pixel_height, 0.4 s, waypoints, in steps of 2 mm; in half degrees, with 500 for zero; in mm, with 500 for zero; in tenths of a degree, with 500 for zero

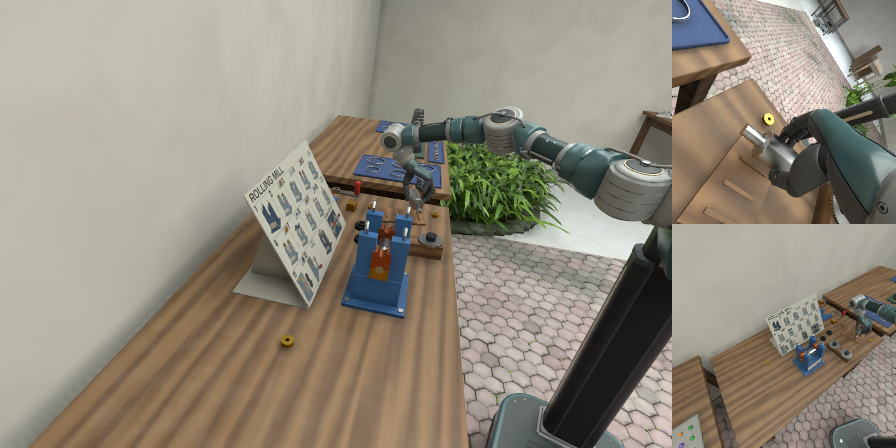R 310 522 1141, -1 99 -14, 100 1 2, 37, tips 15 21 124, 23 73 125, 5 73 125, -10 43 56, -22 42 51. Base. Camera 1362, 4 49 87, 100 -8 0

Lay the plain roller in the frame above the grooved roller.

R407178460501445501485t504540484i498479494m500480492r500500500l501500500 B500500500
